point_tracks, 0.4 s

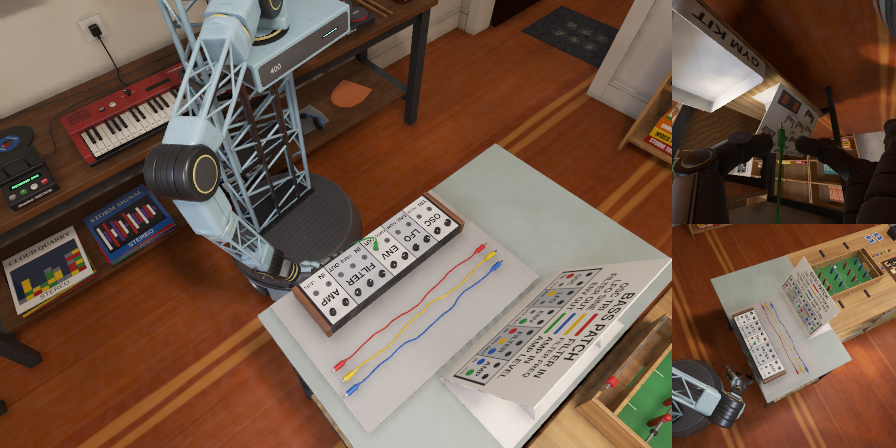R 5 223 1399, 75 39 53, 3 -83 56, 26, tips 0 -25 158, 30 124 157, 0 24 160, -30 124 157. Base. Camera 1787, -6 -57 -82
0: (308.3, 278.2, 1.335)
1: (336.4, 296.0, 1.386)
2: (336.7, 283.4, 1.412)
3: (0.000, -0.025, 0.158)
4: (0.030, 0.124, 0.157)
5: (0.000, 0.024, 0.160)
6: (-0.030, 0.124, 0.157)
base: (0.000, 0.000, 0.000)

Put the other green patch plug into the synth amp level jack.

0: (318.0, 279.1, 1.341)
1: (345.6, 296.9, 1.391)
2: (345.8, 284.3, 1.418)
